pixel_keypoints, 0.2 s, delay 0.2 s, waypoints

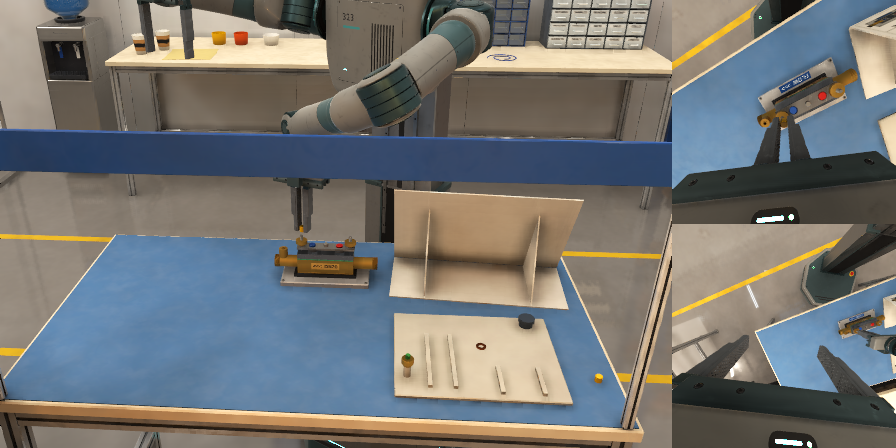R -422 -439 1691, 0 89 45, 83 25 -50, 128. L -82 4 1651, 0 89 46, 92 18 -36, 14. Base. Camera 889, 0 -89 -45

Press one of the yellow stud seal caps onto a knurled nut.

R328166500314235500355245500 L463443505469510505460507504 B500500500
